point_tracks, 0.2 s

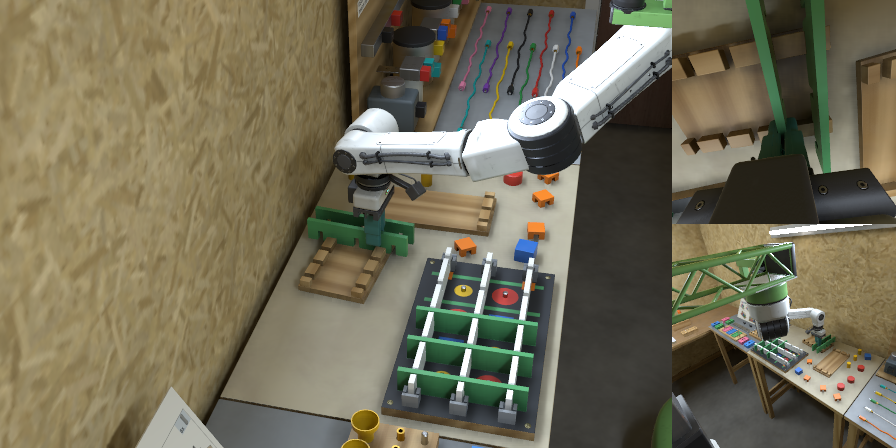R 74 23 1734, 5 81 59, 36 -56 75, 8. Base. Camera 1081, -4 -81 -59
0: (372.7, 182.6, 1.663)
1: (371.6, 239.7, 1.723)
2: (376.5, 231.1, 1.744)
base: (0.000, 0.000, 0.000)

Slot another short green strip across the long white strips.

0: (373.3, 173.6, 1.650)
1: (372.8, 230.3, 1.713)
2: (376.4, 224.1, 1.729)
